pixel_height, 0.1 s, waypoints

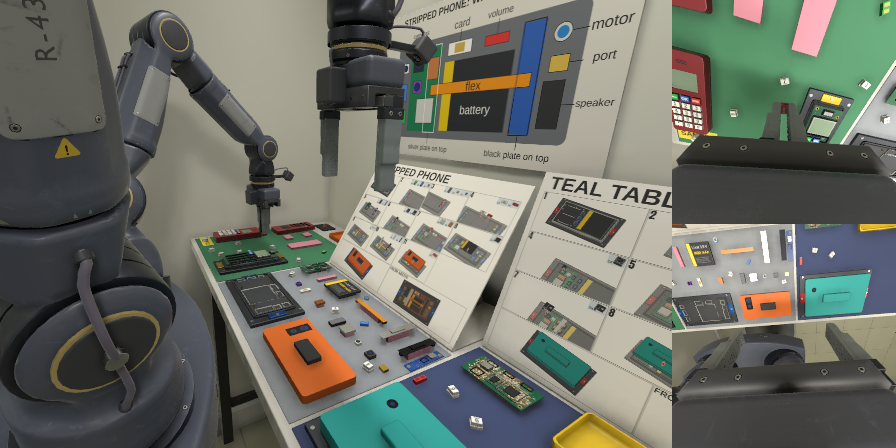R 23 53 413, 0 100 0, 50 0 -87, 110. L -196 283 920, 0 100 0, 63 0 -77, 8. Base. Camera 348, 1 28 96, 100 -3 0

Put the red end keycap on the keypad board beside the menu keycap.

R353172294500500500500 L260232065500574500497 B500500500
